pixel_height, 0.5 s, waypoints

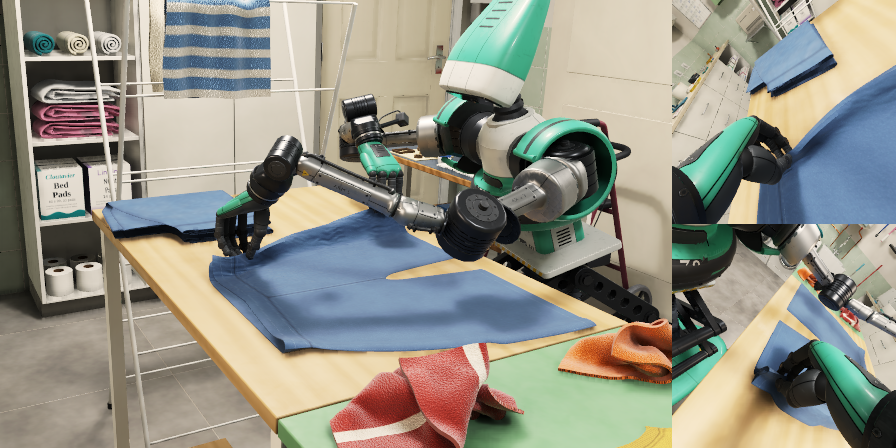R 118 418 1517, -1 100 0, 47 1 -88, 0, tips 17 46 122, 22 60 126, 3 57 125, -12 53 121, -28 55 109. L -144 444 1267, 0 100 0, 73 0 -68, 0, tips 17 -46 121, 22 -60 125, 4 -58 125, -12 -55 122, -28 -56 109. Base. Camera 478, 1 29 96, 100 -3 0

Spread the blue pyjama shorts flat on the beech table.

R395187109499501499500t502528484i498478491m501490496r500498500l500500500 L251240061503508502500t502475486i498520492m500510496r500500500l500500500 B500500500
